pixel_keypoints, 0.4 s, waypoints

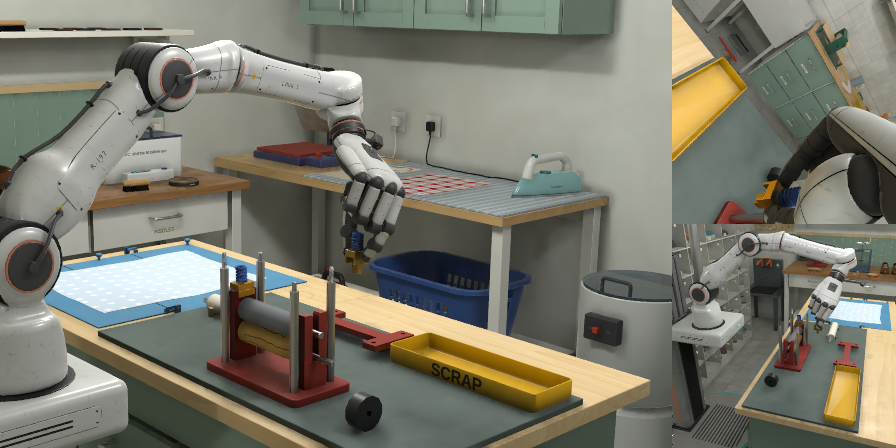R 40 41 1790, -27 96 -3, 67 17 -72, 8, tips 22 47 176, 22 88 178, 10 64 89, -15 60 80, -31 59 73. Base. Camera 660, 1 -98 -21

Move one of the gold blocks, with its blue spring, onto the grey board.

R544532520522628519529631523t502518494i503482494m500499500r500500500l501500501
